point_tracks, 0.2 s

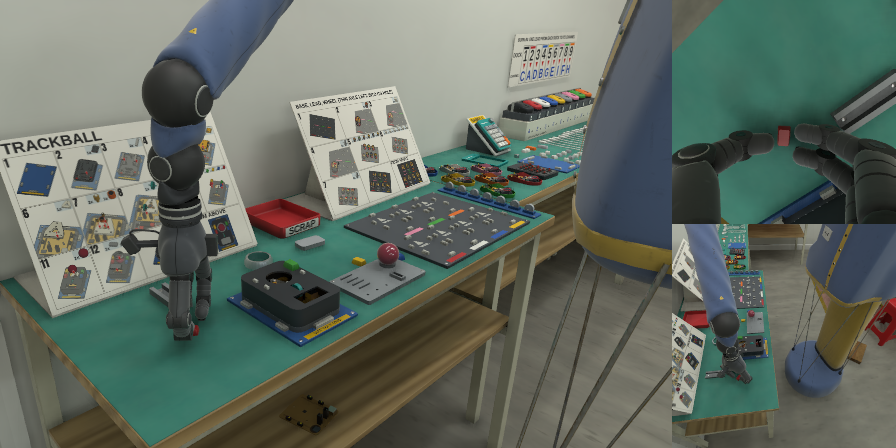R -230 158 853, -3 93 38, -7 -38 92, 22, tips 0 -23 159, 15 21 160, -15 22 160. Camera 483, 3 -92 -38
0: (183.1, 254.6, 0.807)
1: (186.4, 331.1, 0.833)
2: (191.2, 316.4, 0.872)
3: (0.000, -0.023, 0.159)
4: (0.015, 0.021, 0.160)
5: (-0.015, 0.022, 0.160)

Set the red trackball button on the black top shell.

0: (183.7, 259.4, 0.811)
1: (186.9, 335.5, 0.837)
2: (191.7, 320.5, 0.875)
